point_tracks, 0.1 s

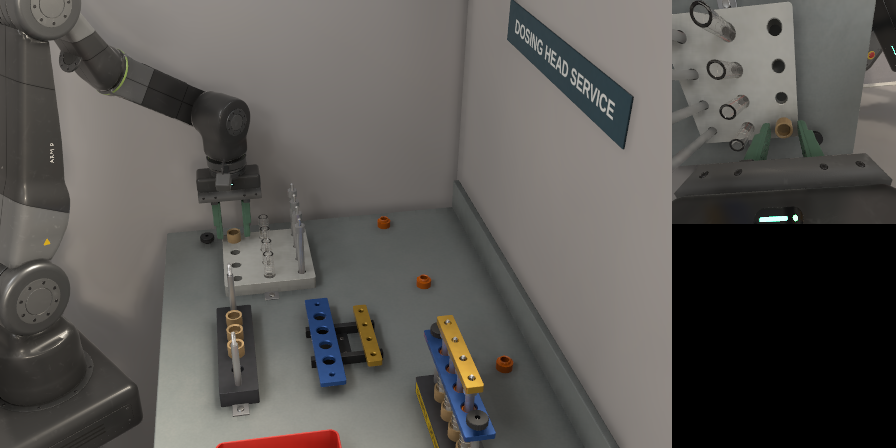R -189 11 1479, 2 86 51, -99 9 -12, 38. Camera 809, -2 -86 -51
0: (226.7, 170.7, 1.418)
1: (248.1, 227.5, 1.483)
2: (216.5, 230.4, 1.476)

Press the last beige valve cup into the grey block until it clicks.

0: (227.0, 172.6, 1.420)
1: (248.5, 229.2, 1.484)
2: (216.9, 232.1, 1.478)
